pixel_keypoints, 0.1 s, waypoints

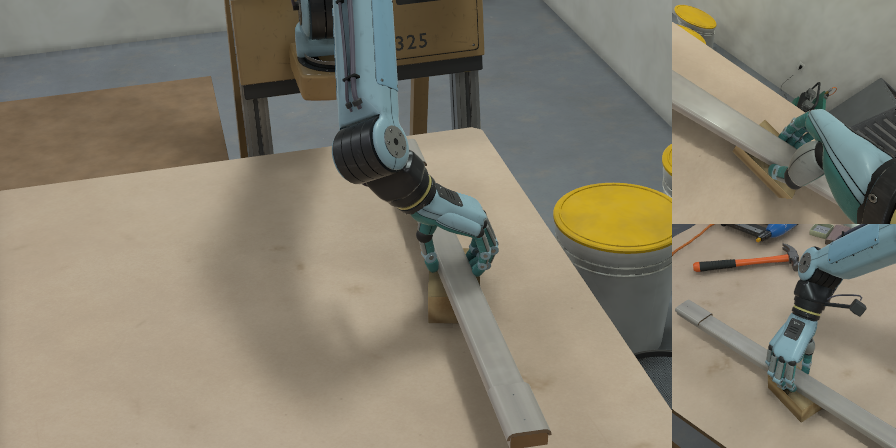R 162 49 1511, 5 80 59, 98 -15 12, 36, tips 15 20 124, 20 71 125, 3 71 125, -13 71 121, -28 67 109. Camera 906, -6 -85 -52

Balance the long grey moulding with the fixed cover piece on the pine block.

R618450502601559503631553502t499499500i500500500m500500500r500500500l500500500
